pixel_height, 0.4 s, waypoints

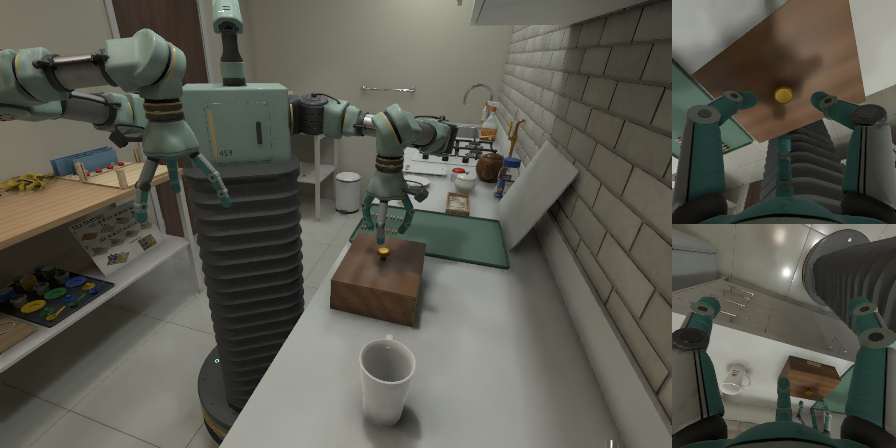R -290 250 603, 0 100 0, 49 0 87, 142, tips 0 -82 146, 71 41 146, -71 41 146. L 118 367 718, 1 100 1, -30 1 -96, 69, tips 0 43 147, 37 -22 147, -37 -21 147. Base. Camera 533, 1 44 90, 100 -1 0

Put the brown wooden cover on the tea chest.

R181199283500500500499t500500500i500500500m500500500 L373199238500500500501t500500500i501500500m499500500 B500500500
